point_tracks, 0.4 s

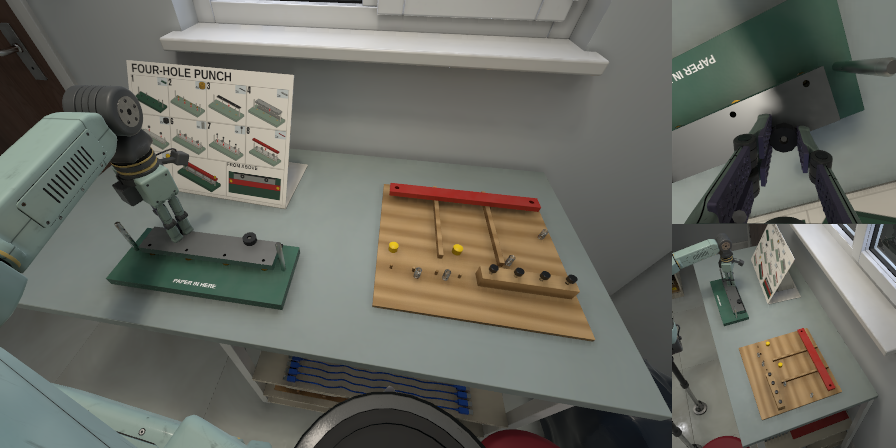R -332 5 600, 0 68 73, -84 -39 37, 25. Base. Camera 505, 0 -69 -73
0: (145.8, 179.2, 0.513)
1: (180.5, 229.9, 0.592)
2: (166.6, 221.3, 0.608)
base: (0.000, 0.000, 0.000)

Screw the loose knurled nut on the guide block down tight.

0: (145.7, 179.2, 0.513)
1: (172.6, 229.1, 0.593)
2: (174.3, 222.0, 0.607)
